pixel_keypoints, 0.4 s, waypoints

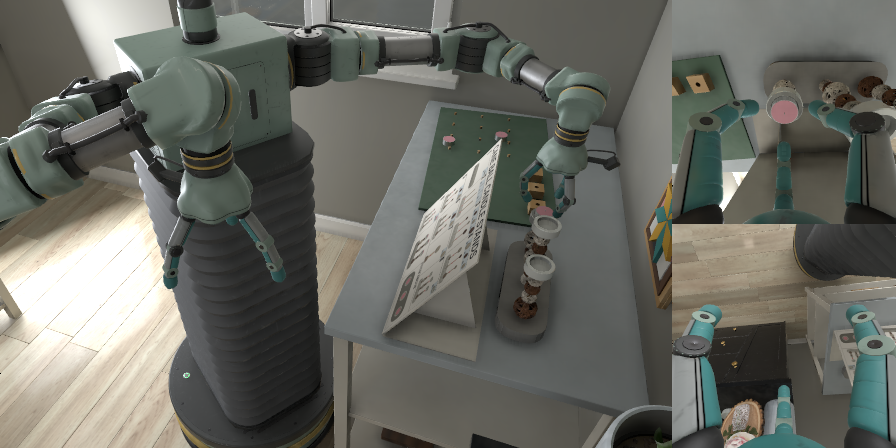R -152 43 705, 0 76 65, 82 -37 43, 142, tips 0 -82 147, 71 41 147, -71 41 147. L 457 -51 1086, 0 76 65, 15 64 -75, 64, tips 0 40 146, 35 -20 147, -35 -20 147. Base. Camera 857, 0 -76 -65

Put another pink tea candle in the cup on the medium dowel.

R378440500336580500441512500t500500500 L723351550718438546698405547t500500500i500500500m500500500 B500500500
